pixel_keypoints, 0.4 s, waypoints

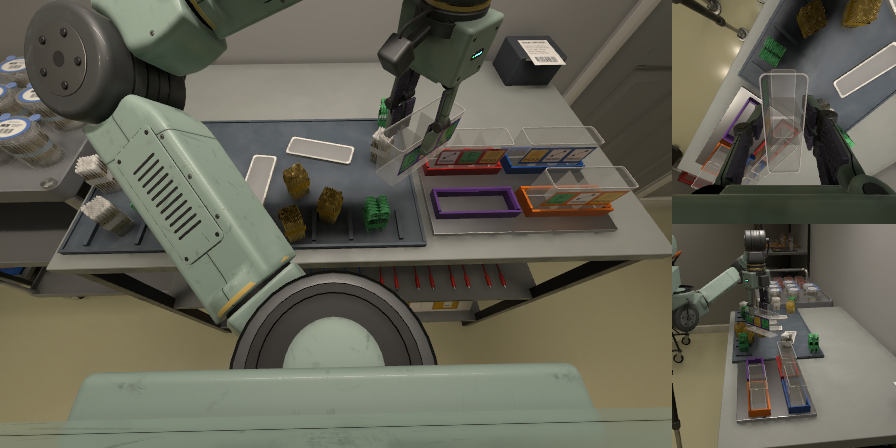R 111 -133 376, 0 50 87, -63 -67 39, 45. Base. Head -1 60. Camera 434, 0 -50 -87

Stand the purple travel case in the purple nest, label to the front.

R666246520630399508612356519
